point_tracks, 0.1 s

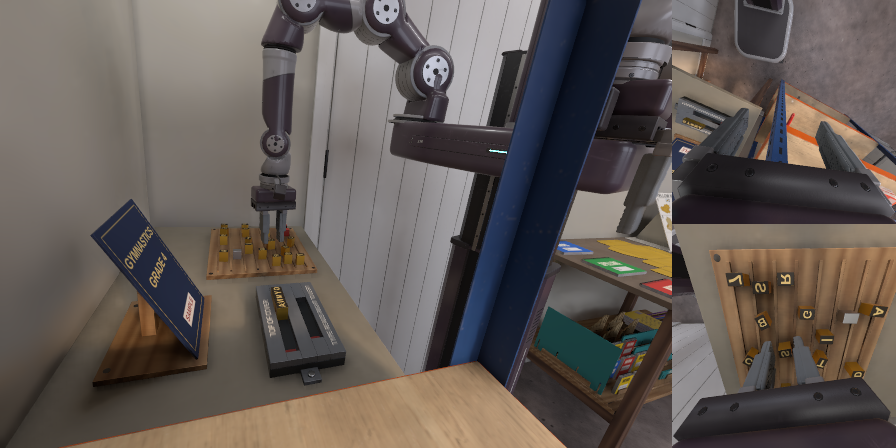R -156 31 740, -10 95 31, -87 7 -49, 28. L 253 -19 332, -11 95 30, 60 30 -74, 94. Base. Camera 1166, 11 -95 -30
0: (273.0, 187.4, 0.704)
1: (280.8, 234.7, 0.752)
2: (261.7, 236.6, 0.729)
10: (607.3, 87.0, 0.296)
11: (635.2, 220.9, 0.290)
12: (512.2, 193.5, 0.374)
base: (0.000, 0.000, 0.000)

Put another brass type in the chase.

0: (272.9, 190.3, 0.707)
1: (280.5, 237.3, 0.755)
2: (261.5, 239.1, 0.731)
10: (607.2, 87.1, 0.296)
11: (635.2, 220.9, 0.290)
12: (512.2, 193.5, 0.374)
